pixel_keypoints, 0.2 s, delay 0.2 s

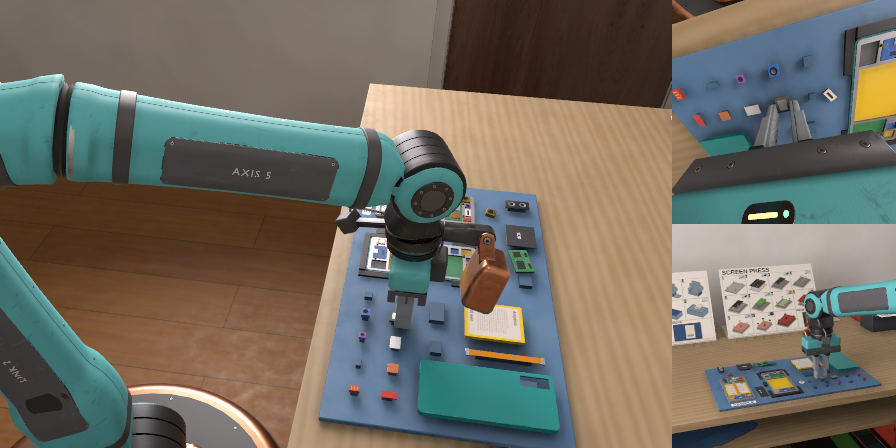R 91 119 857, -2 77 64, 15 -63 76, 17. Camera 666, 2 -77 -64

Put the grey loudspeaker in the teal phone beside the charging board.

R575517494565631497567605493
